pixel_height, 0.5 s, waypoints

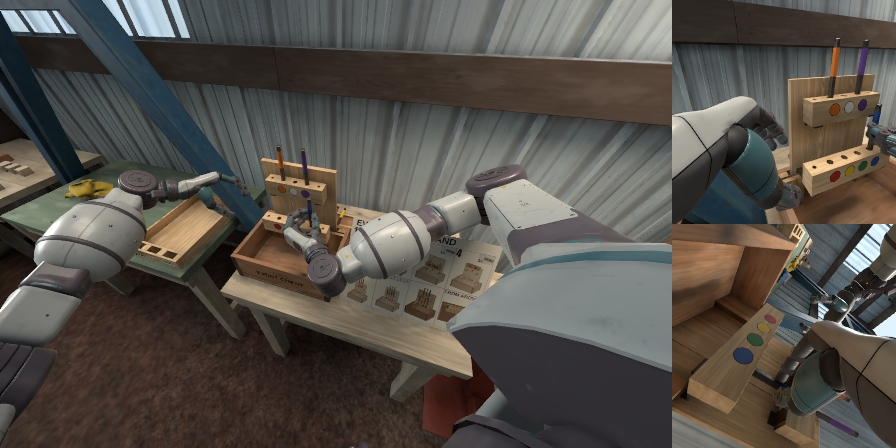R -87 490 544, 21 1 98, -98 2 21, 8, tips 22 43 153, 29 72 155, 6 72 155. L -337 476 601, 63 77 5, -37 36 -86, 69, tips 21 -13 153, 30 -102 154, 6 -103 154. Base. Head -32 44. Camera 735, 0 69 72, 100 0 0

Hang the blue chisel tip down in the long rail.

R309216243500500500502t500499500i500501500m500501500 L236201259500500500501t500500500i500500500m500499500 B500500500
